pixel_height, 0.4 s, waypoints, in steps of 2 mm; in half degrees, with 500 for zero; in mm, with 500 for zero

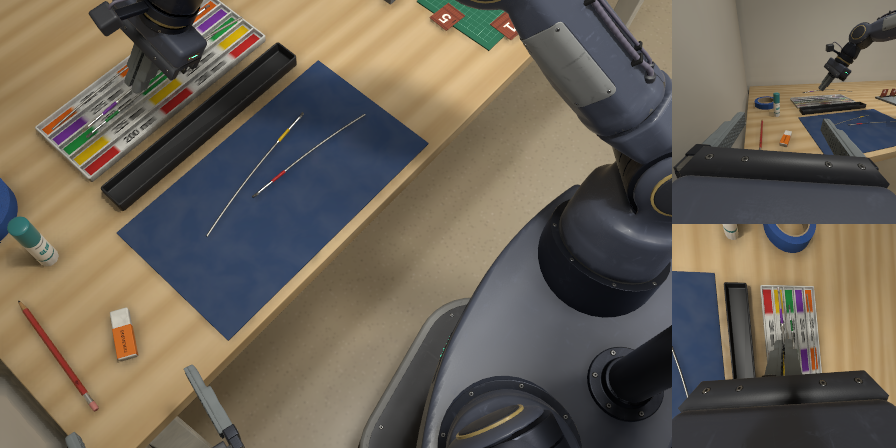R -253 722 546, -46 88 -10, -70 -28 66, 2. L -187 670 118, -55 7 83, 84 7 54, 110. Camera 1612, 0 90 43, 100 0 0

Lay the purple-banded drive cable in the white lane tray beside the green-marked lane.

R114071431508496504502 L137411471500500500500
